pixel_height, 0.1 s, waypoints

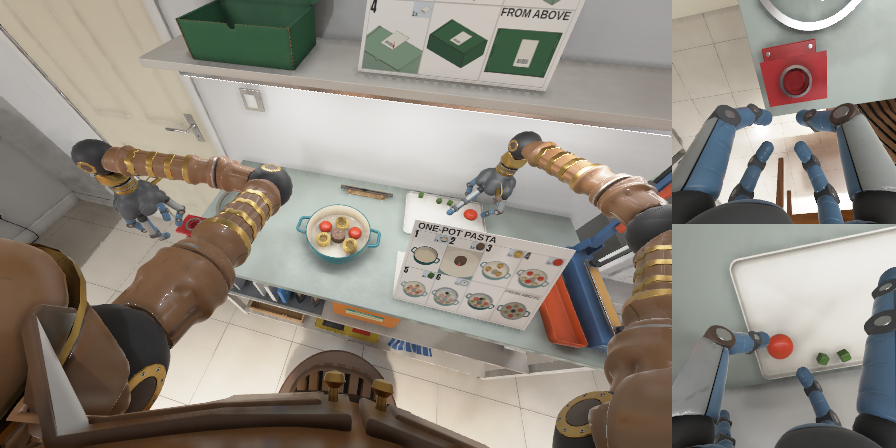R 569 733 615, -4 100 -2, -36 1 93, 63, tips 0 -41 179, 145 0 159, 0 41 179, -146 0 158. L -574 647 458, 0 100 0, 93 0 36, 54, tips 0 37 179, 36 0 179, 0 -36 179, -36 0 179. Base. Camera 818, 0 81 58, 100 0 0

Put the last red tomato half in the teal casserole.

R477204082503508495499t500500500i502500498m500500500r500500500 L164225170500501500501t500500500i500500500m500500500r500500500 B500500500
